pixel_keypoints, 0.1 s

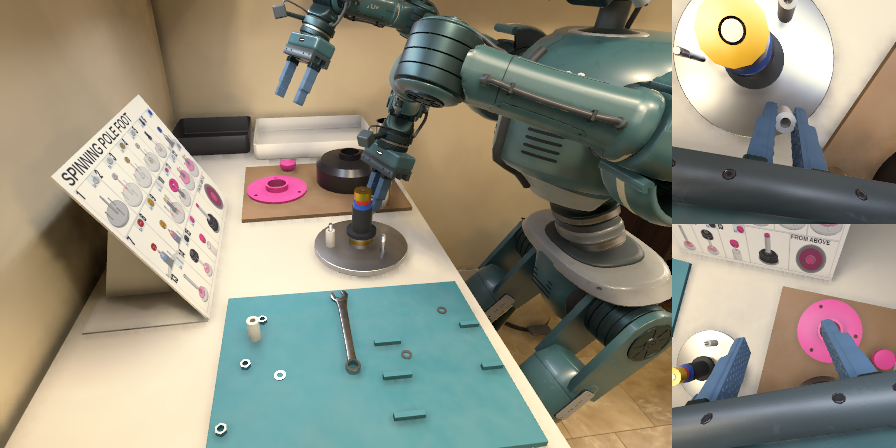R -96 -272 859, -42 88 20, -56 -43 71, 71. L 75 -44 852, -28 89 36, -48 -46 75, 16. Base. Camera 477, 0 -86 -52

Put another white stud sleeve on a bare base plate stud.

R477223500 L553401514531478506537484520
